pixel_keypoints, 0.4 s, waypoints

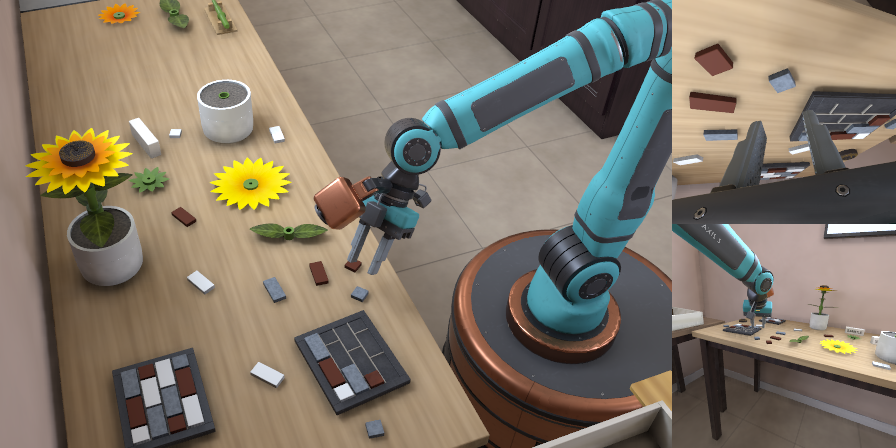R 50 67 1290, -35 89 28, 76 45 -48, 36. Camera 1017, 0 -72 -69

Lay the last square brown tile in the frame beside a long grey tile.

R543429555511510549536528554
